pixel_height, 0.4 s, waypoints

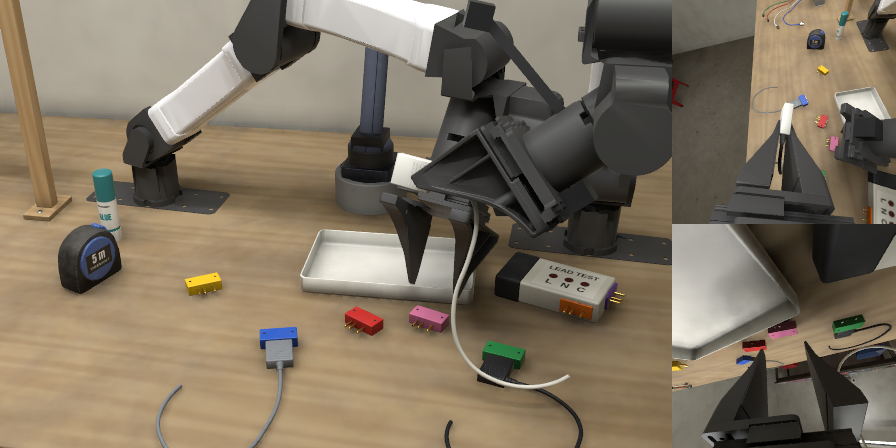R 97 507 822, -33 79 -51, 84 0 -55, 51. L 72 326 705, -78 61 11, 38 33 87, 10. Camera 554, -1 47 88, 100 2 0

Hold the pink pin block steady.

R436281046500499500500 L426174228500500500495
